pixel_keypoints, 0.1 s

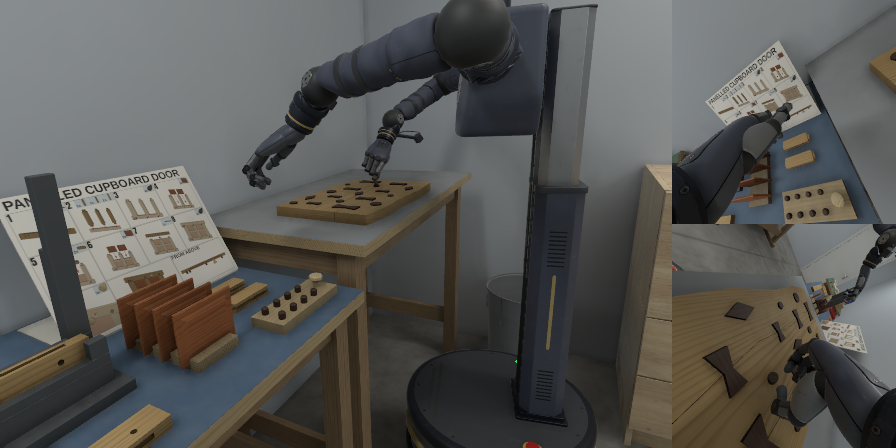R 126 -142 1393, -30 89 33, -23 28 -93, 11, tips 18 29 106, 17 65 108, 7 43 74, -10 41 66, -22 39 60. L -113 -73 877, 5 96 27, 95 3 -30, 0, tips 64 -96 80, 23 -81 105, 5 -84 111, -13 -78 106, -32 -69 91. Base. Camera 1133, -5 -96 -27

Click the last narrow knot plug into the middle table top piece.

R557387499540433502539437495t500500501i500500500m500500500r500499500l500500500 L440358500t499500500i500500500m500500500r500500500l500499501 B500500500
